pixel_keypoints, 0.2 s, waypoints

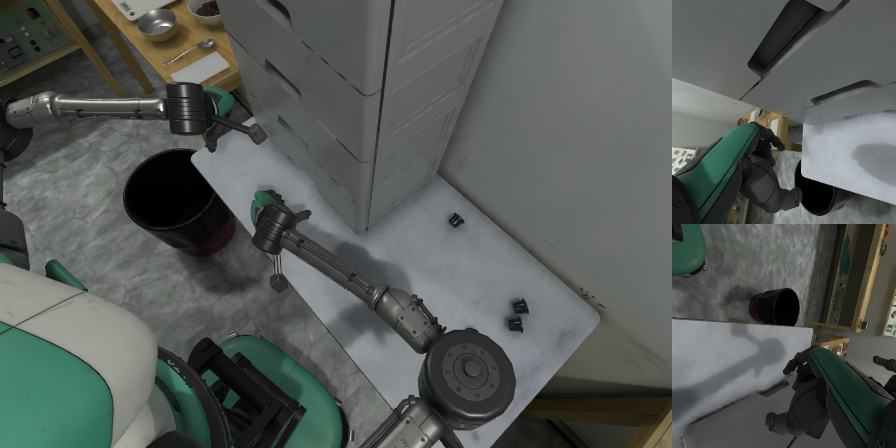R -97 -24 792, 46 -20 87, -89 -7 46, 40, tips 15 9 124, 15 84 125, 6 43 74, -10 40 66, -21 39 60. L -236 -186 748, -30 34 89, -21 89 -41, 40, tips 15 -9 124, 15 -84 125, 6 -44 74, -10 -40 66, -22 -39 59. Base. Camera 850, -3 -43 -90

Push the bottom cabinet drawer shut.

done
